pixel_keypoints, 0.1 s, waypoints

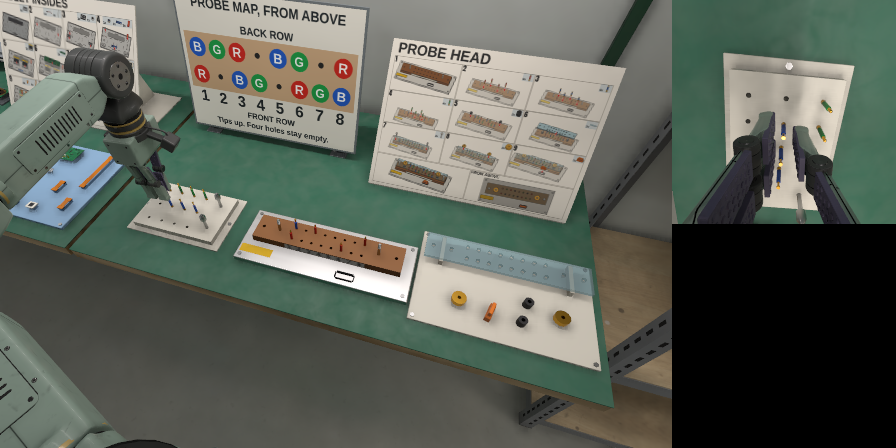R -356 -74 773, 1 63 77, 21 -76 62, 15. Base. Camera 621, -1 -63 -77

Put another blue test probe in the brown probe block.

R302378508321457507330439507 B500500500
